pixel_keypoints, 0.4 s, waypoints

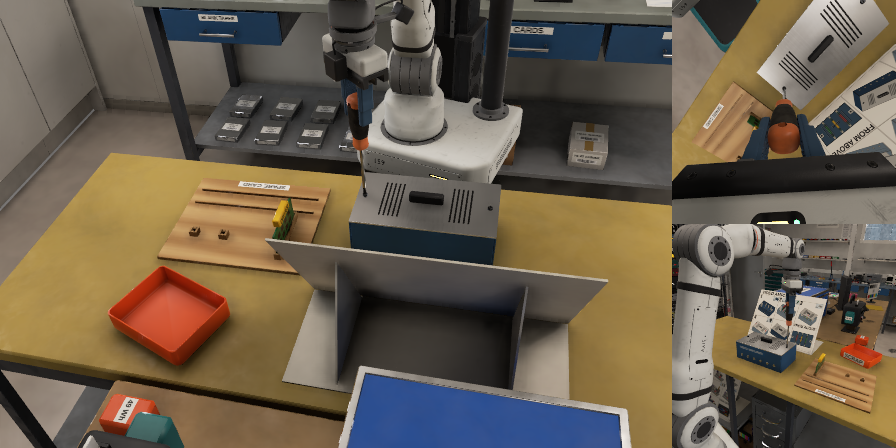R 36 -180 1034, 8 74 67, 54 53 -65, 31. Camera 1712, -7 -74 -67

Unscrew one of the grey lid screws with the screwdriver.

R517224501521323491519333509
